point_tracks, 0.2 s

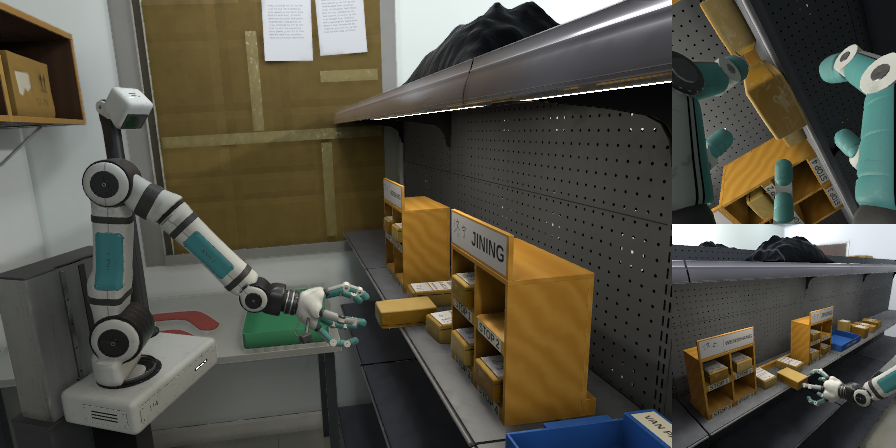R 51 227 1105, 97 23 9, -9 -2 100, 96, tips 0 -56 147, 53 -18 146, 33 46 147, -33 45 146, -54 -17 147. Base. Camera 479, -6 -98 -21
0: (308.2, 305.2, 1.094)
1: (359.4, 321.4, 1.047)
2: (352.9, 310.8, 1.162)
3: (0.000, -0.056, 0.147)
4: (0.053, -0.018, 0.146)
5: (0.033, 0.046, 0.147)
6: (-0.033, 0.045, 0.146)
7: (-0.054, -0.017, 0.147)
base: (0.000, 0.000, 0.000)

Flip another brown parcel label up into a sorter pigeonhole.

0: (310.6, 312.7, 1.099)
1: (363.0, 314.6, 1.052)
2: (356.4, 316.8, 1.164)
4: (0.053, -0.017, 0.146)
7: (-0.054, -0.018, 0.147)
